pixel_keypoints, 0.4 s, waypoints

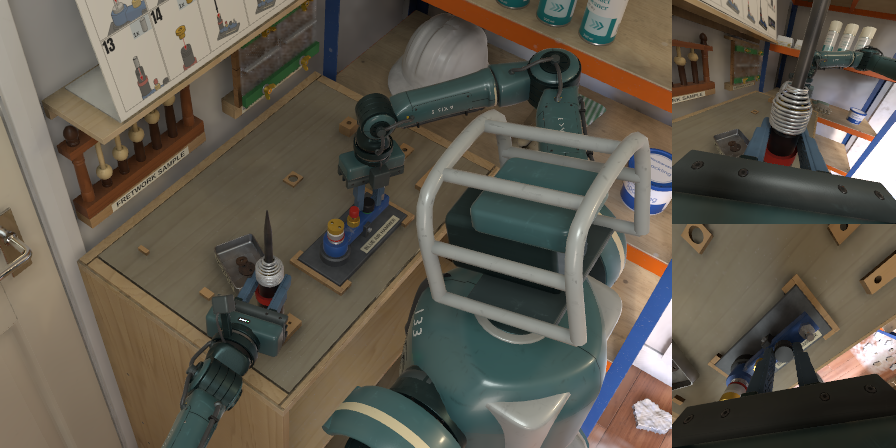R 60 -44 1529, -3 66 75, 92 -27 28, 26. L -99 86 1256, 32 -65 69, 94 27 -18, 35. Base. Camera 2101, 4 -65 -76

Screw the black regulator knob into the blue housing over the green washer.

R535396499523457508540470492 L404668499450587499422574498 B500500500
